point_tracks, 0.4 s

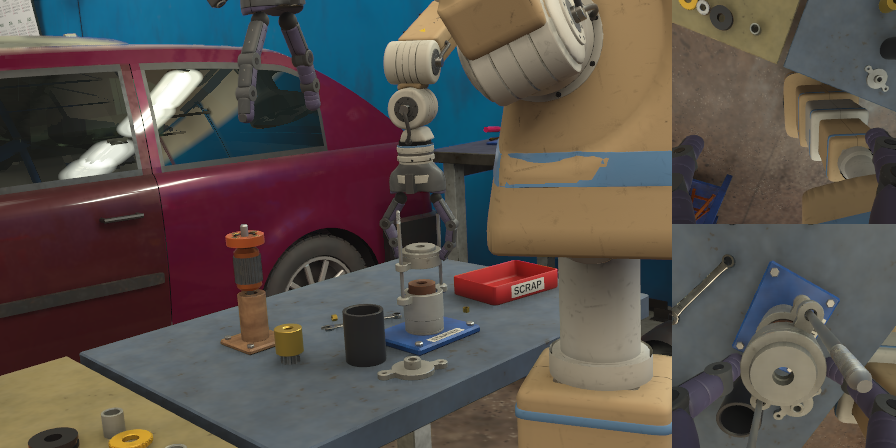R 141 44 1377, 7 98 19, 91 1 -41, 59, tips 0 -39 146, 0 37 147. L -60 -132 914, 7 98 19, 43 -21 88, 126, tips 0 75 146, 0 -74 147. Base. Camera 470, -7 -98 -19
0: (416.1, 177.9, 1.354)
1: (397.4, 249.1, 1.393)
2: (443.3, 250.3, 1.361)
3: (0.000, -0.039, 0.146)
4: (0.000, 0.037, 0.147)
10: (270.6, -10.6, 0.891)
11: (310.8, 97.5, 0.978)
12: (245.3, 108.0, 0.850)
13: (0.000, 0.075, 0.146)
14: (0.000, -0.074, 0.147)
base: (0.000, 0.000, 0.000)

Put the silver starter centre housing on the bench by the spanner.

0: (414.1, 144.1, 1.342)
1: (399.7, 216.9, 1.379)
2: (437.2, 217.2, 1.353)
3: (0.000, -0.019, 0.142)
4: (0.000, 0.009, 0.140)
10: (270.5, -10.5, 0.891)
11: (310.8, 97.5, 0.978)
12: (245.3, 108.2, 0.850)
